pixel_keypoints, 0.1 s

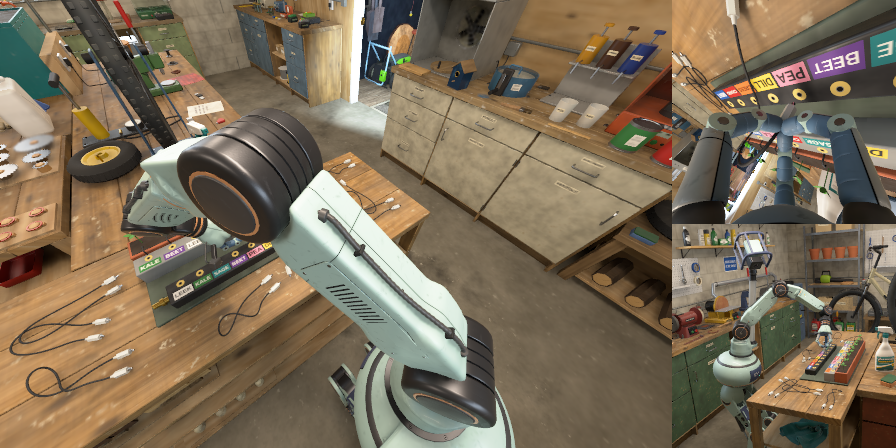R -264 33 655, 36 20 91, -90 -17 40, 1, tips 0 -10 133, 5 3 130, -8 6 133. Base. Camera 1509, 0 -63 -78

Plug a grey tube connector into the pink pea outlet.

R376509519412520519409519513t500509494i492496494m511493491 B500500500
